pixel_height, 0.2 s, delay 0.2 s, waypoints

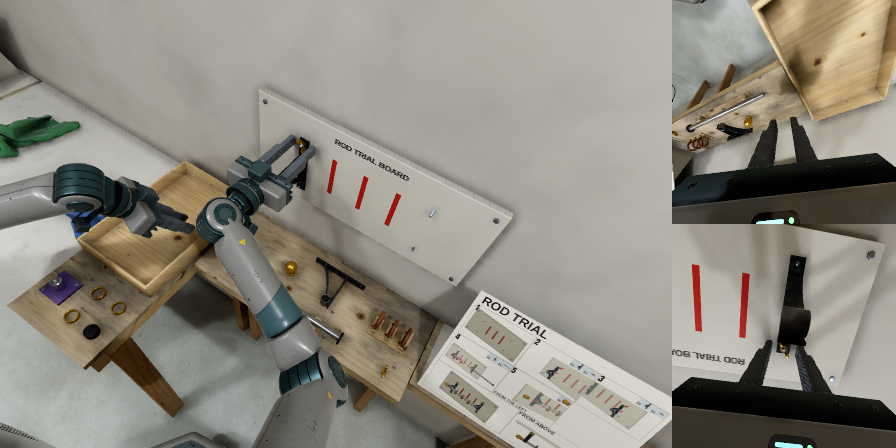R -2 570 643, 52 0 85, -85 1 52, 44. L -258 755 543, 46 81 36, -62 1 78, 25. Base. Camera 951, 11 79 60, 99 -14 0

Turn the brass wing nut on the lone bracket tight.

R299146380489500482500 L184223195500500500500 B500500500
